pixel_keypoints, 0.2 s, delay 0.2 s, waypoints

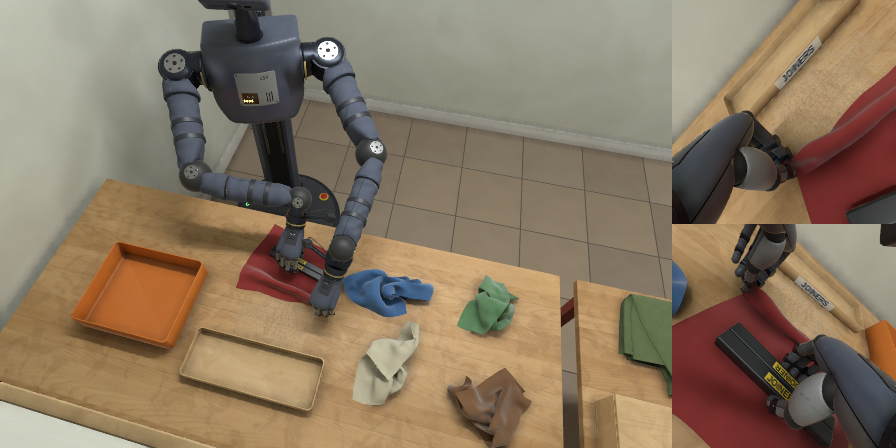R -122 119 1347, 1 53 85, -30 81 -50, 34, tips 18 27 124, 21 78 125, 3 75 126, -12 72 122, -27 71 109. L -46 243 1259, 1 54 84, 48 -74 47, 0, tips 14 -37 126, 21 -51 126, 4 -50 126, -13 -47 121, -28 -49 109. Base. Camera 1219, -1 -53 -85

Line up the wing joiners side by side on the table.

R456529499463548496458564501t501526491i500485498m500490498r500498500 L483598501486618501483626501t502480493i499511496m501505497r500499500l500500500
